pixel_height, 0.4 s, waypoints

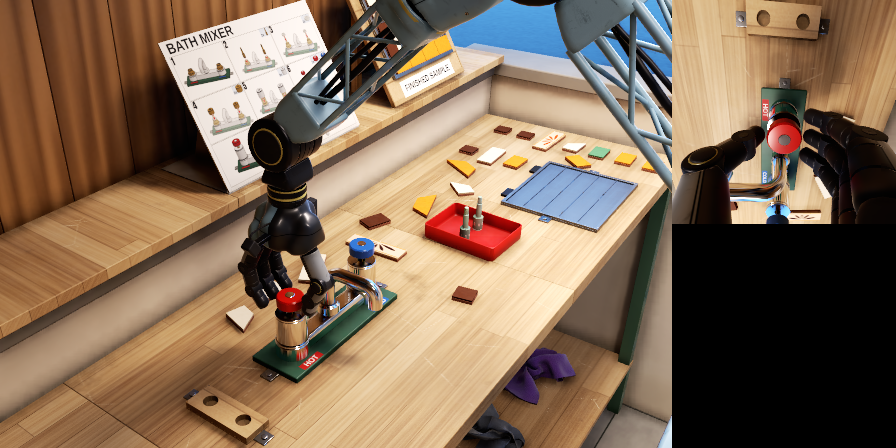R -85 691 993, -2 100 1, -80 -2 60, 52, tips 0 -38 176, 30 34 178, 0 37 179, -30 34 178. Camera 820, -1 49 87, 100 2 0

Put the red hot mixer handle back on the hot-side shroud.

R289291134500500499505t500495499i500506500m500503499r500506500
